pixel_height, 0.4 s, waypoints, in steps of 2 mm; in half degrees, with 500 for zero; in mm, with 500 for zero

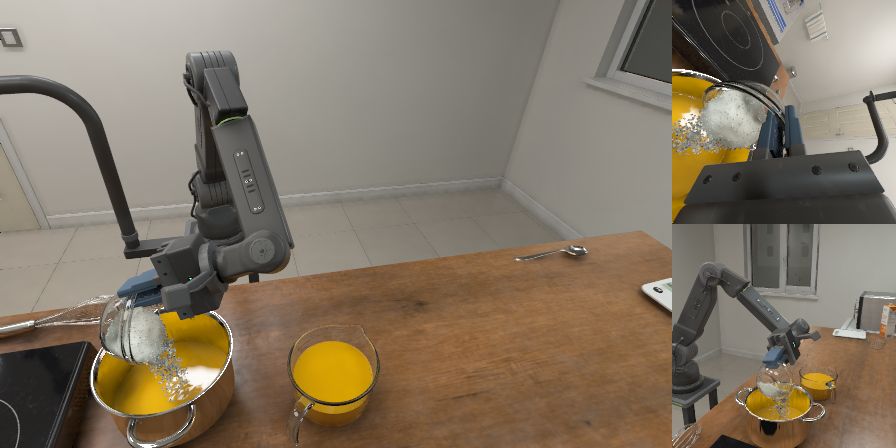R -254 367 368, -95 27 -17, -30 -93 22, 7. Camera 1487, 2 56 83, 100 -4 0

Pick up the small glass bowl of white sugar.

R149290561496492528494
